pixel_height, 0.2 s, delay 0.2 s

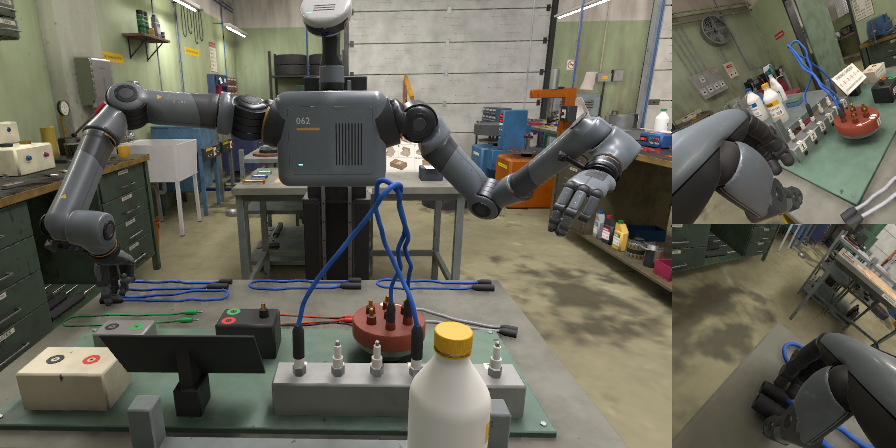R -541 455 985, -6 100 -3, -4 3 100, 30, tips 17 21 124, 25 68 124, 6 67 125, -13 40 66. L 430 253 830, -40 90 -14, 51 35 79, 24, tips 17 -27 124, 25 -67 124, 6 -67 124, -13 -40 67. Base. Camera 473, 0 28 96, 100 1 0

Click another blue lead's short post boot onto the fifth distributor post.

R113295012501500500482t500509499i500499500m500500500r500500500 L558225221500500500500t500500500i500500500m500500500r500500500 B500500499
